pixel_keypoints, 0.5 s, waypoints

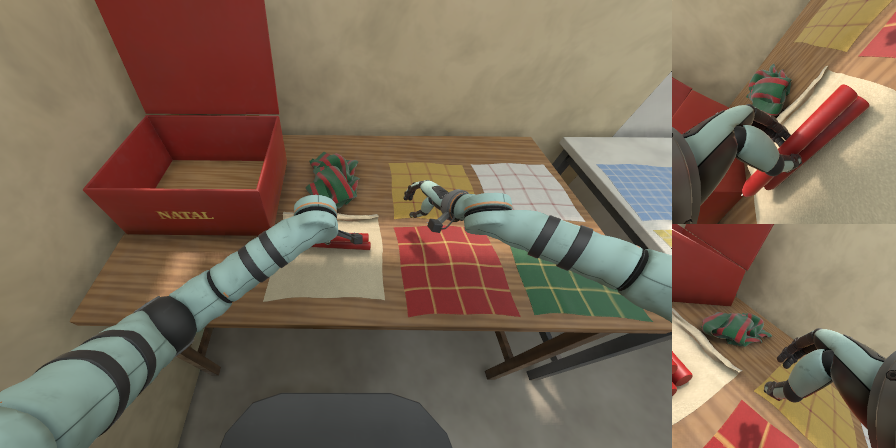R 183 -45 665, -35 35 87, -16 -94 31, 31, tips 13 17 104, 17 62 105, 4 62 105. L -20 29 677, -1 63 78, -5 78 -63, 20, tips 13 -23 104, 17 -55 105, 3 -55 105. Base. Head 0 46. Camera 1397, 0 -63 -78

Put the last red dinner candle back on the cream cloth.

R607436500576487498571455502t500500500 L490461524491516528492505514t500492498i500506498m500503499 B500500500
